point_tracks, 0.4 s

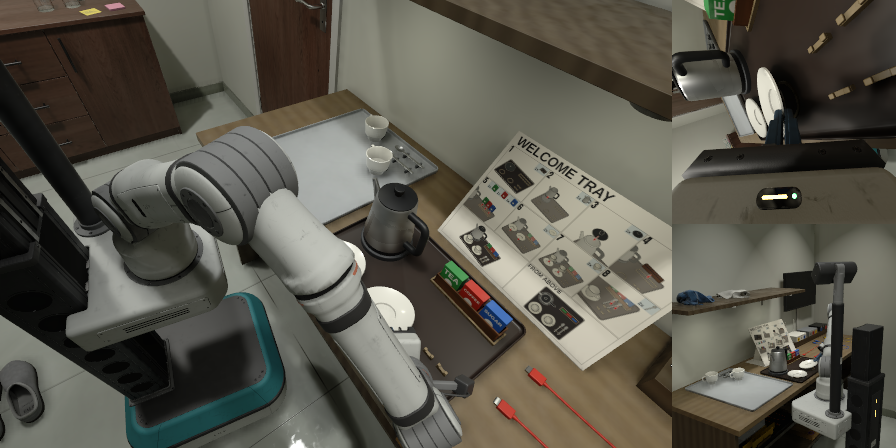R 100 213 652, -6 -18 98, -2 98 18, 3. Base. Camera 682, 6 -65 -76
0: (403.8, 372.4, 0.534)
1: (387.6, 328.7, 0.650)
2: (387.0, 339.6, 0.654)
base: (0.000, 0.000, 0.000)

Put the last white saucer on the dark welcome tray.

0: (401.6, 374.2, 0.540)
1: (385.9, 331.0, 0.656)
2: (385.3, 340.7, 0.659)
